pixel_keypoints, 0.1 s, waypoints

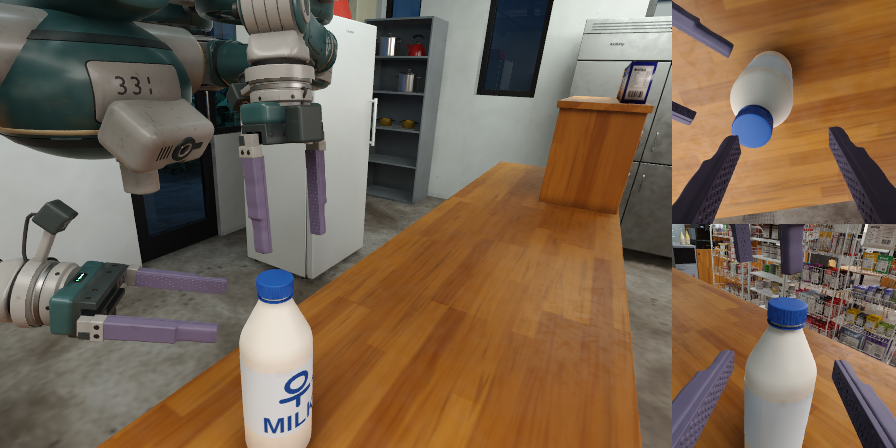R -135 90 419, 97 14 22, 16 35 -92, 80. L -49 9 434, 5 97 24, 65 -21 73, 72. Camera 1387, 3 -93 -36

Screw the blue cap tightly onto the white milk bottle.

R231600488363581490346658487 L452344556491491541429516533
